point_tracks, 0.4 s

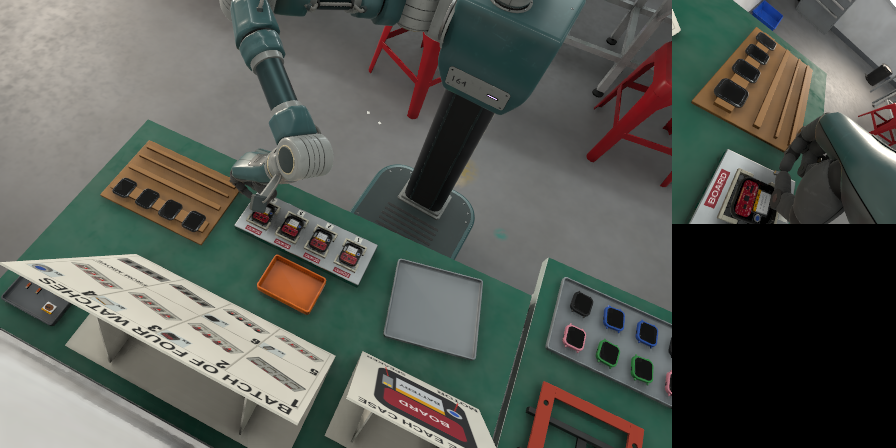R -164 -52 927, -9 49 86, -85 -49 19, 0, tips 18 38 107, 19 54 108, 7 44 68, -10 41 61, -22 40 55. Base. Camera 827, 9 -48 -87
0: (248.4, 160.3, 0.823)
1: (256.8, 199.5, 0.925)
2: (248.7, 194.7, 0.929)
3: (0.018, 0.038, 0.107)
4: (0.019, 0.054, 0.108)
5: (0.007, 0.044, 0.068)
6: (-0.010, 0.041, 0.061)
7: (-0.022, 0.040, 0.055)
base: (0.000, 0.000, 0.000)

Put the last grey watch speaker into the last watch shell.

0: (252.0, 170.0, 0.818)
1: (262.3, 206.0, 0.923)
2: (254.2, 200.9, 0.927)
3: (0.018, 0.041, 0.106)
4: (0.020, 0.051, 0.107)
5: (0.007, 0.044, 0.069)
7: (-0.021, 0.040, 0.055)
